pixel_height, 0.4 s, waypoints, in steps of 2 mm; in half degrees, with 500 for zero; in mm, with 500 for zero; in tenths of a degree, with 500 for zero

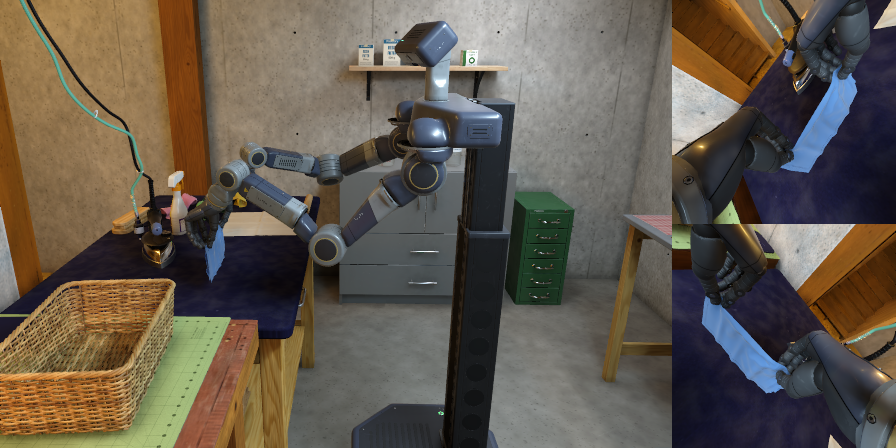R -355 510 1518, -1 100 0, -94 -1 -33, 0, tips 16 44 122, 21 57 124, 4 55 124, -12 54 122, -27 56 109. L -359 510 1364, -1 100 0, 90 1 -43, 0, tips 14 -38 125, 21 -50 126, 5 -49 125, -13 -47 122, -27 -49 110. Base. Camera 1511, 0 32 95, 100 0 0

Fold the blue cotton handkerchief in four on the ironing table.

R224233486500500500500t501504498i500495498m500500500r500501500l500501500 L211251486500500499501t502483494i499511496m500503498r500500500l500500500 B500501500
